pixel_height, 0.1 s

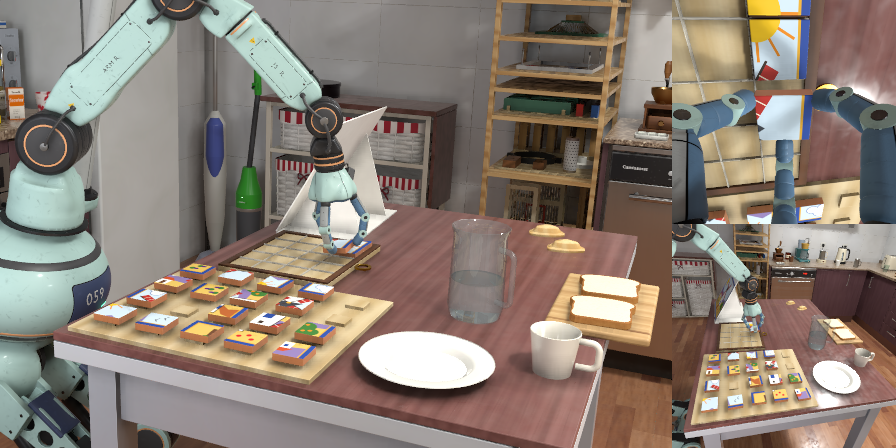R 23 473 1626, 15 99 3, 60 -6 -80, 52, tips 0 -35 146, 30 17 147, -28 16 146. Base. Camera 527, 1 26 97, 100 -4 0

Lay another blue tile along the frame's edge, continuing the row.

R338242051500500499485t500506498i492492498m505497499
